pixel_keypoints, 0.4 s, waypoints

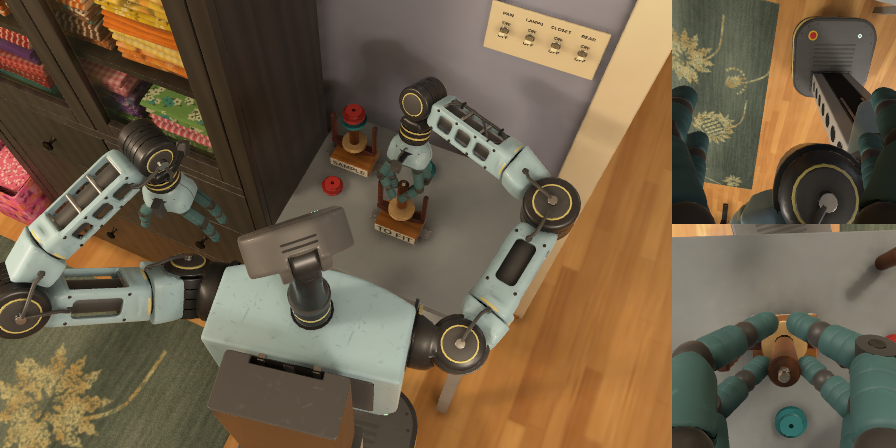R 133 -69 1386, -12 73 67, -89 -38 25, 4, tips 19 -11 129, 19 9 128, -19 18 131, -19 -17 131. L -271 -7 1197, 4 48 87, 97 19 -15, 112, tips 19 66 131, 19 -66 131, -19 -66 131, -19 66 131. Base. Camera 1361, -4 -48 -88

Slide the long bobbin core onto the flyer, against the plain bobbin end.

R575385509572460508553448511t500489501i500513503m500505499r500495499 L330439500382503500314482500 B500500500
